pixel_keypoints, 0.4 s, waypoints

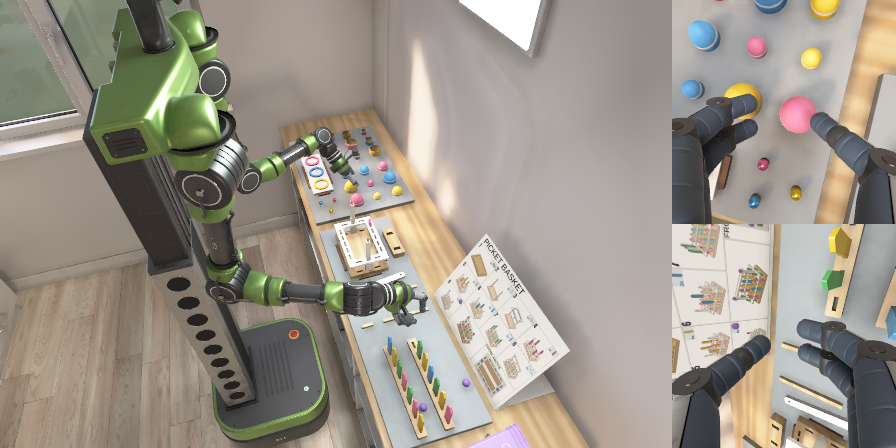R 230 257 1279, 55 51 66, -75 66 12, 22, tips 0 -20 145, 12 19 146, -12 19 147. L 69 -185 1807, 44 38 81, 41 72 -56, 43, tips 0 31 145, 12 -30 146, -12 -29 146. Base. Camera 2070, -7 -70 -71

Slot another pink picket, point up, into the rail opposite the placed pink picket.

R568665450575700457564705450t500500500i500501500m500500500 L503409500520440498511422502t500500500i500500500m500500500 B500500500
